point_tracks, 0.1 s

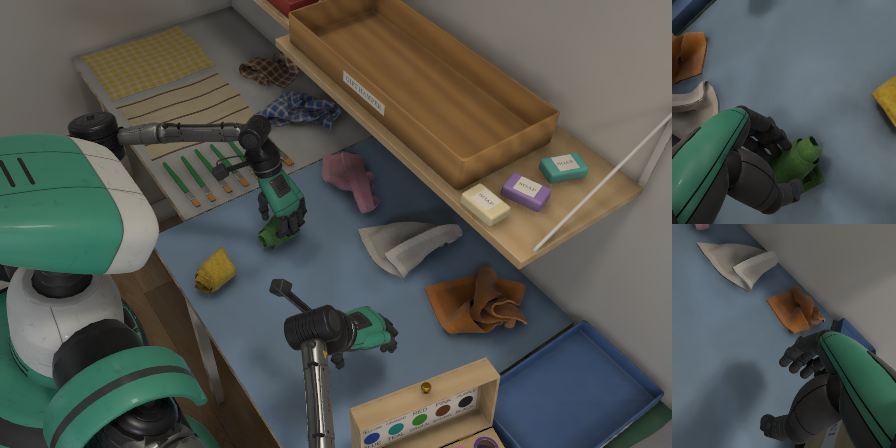R 36 214 1100, 0 66 75, 75 -49 44, 60, tips 15 9 124, 21 84 125, 4 84 125, -13 85 121, -27 87 109. L -135 0 1390, -19 50 84, -68 -68 25, 35, tips 15 -22 124, 21 -72 125, 4 -72 126, -13 -73 122, -28 -75 110. Base. Camera 1092, 1 -67 -75
0: (358.0, 309.0, 1.010)
1: (338.3, 362.4, 1.082)
2: (372.8, 335.4, 1.117)
3: (0.015, 0.009, 0.124)
4: (0.021, 0.084, 0.125)
5: (0.004, 0.084, 0.125)
6: (-0.013, 0.085, 0.121)
7: (-0.027, 0.087, 0.109)
10: (279.2, 192.7, 1.289)
11: (264.0, 214.2, 1.397)
12: (280.9, 231.8, 1.383)
13: (0.015, -0.022, 0.124)
14: (0.021, -0.072, 0.125)
15: (0.004, -0.072, 0.126)
16: (-0.013, -0.073, 0.122)
17: (-0.028, -0.075, 0.110)
base: (0.000, 0.000, 0.000)

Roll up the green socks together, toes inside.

0: (357.9, 308.9, 1.010)
1: (338.2, 362.3, 1.082)
2: (372.7, 335.3, 1.117)
5: (0.004, 0.085, 0.125)
10: (280.5, 194.4, 1.288)
11: (265.2, 215.4, 1.395)
12: (280.5, 231.8, 1.383)
13: (0.015, -0.025, 0.124)
14: (0.021, -0.070, 0.125)
15: (0.004, -0.070, 0.126)
16: (-0.013, -0.067, 0.122)
17: (-0.028, -0.068, 0.110)
